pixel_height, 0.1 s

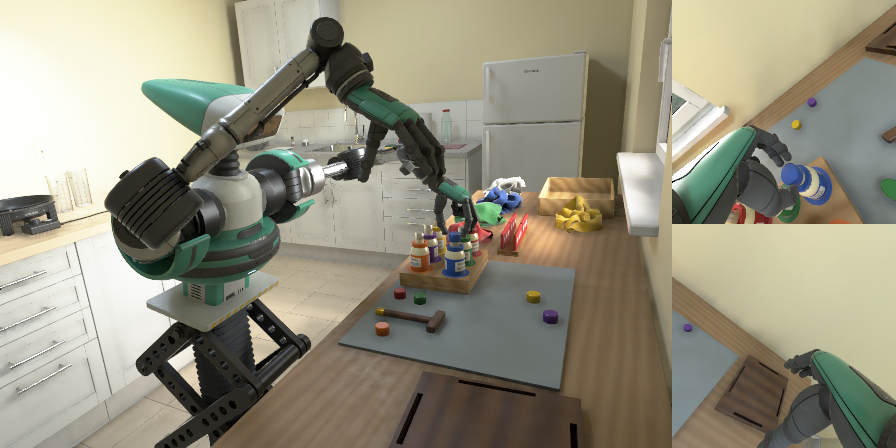R 85 129 694, -1 100 1, 88 1 -47, 96, tips 15 -12 123, 21 106 124, 4 106 125, -13 107 122, -28 104 102. L 264 350 1098, 0 100 -1, -88 0 47, 33, tips 15 -23 124, 23 -71 126, 7 -71 126, -10 -41 64, -22 -39 58. Base. Camera 509, -2 27 96, 100 8 0

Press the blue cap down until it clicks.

R398175380 L458225172498500496500t500500500i500501500m500500500r500500502l500500501 B500500500
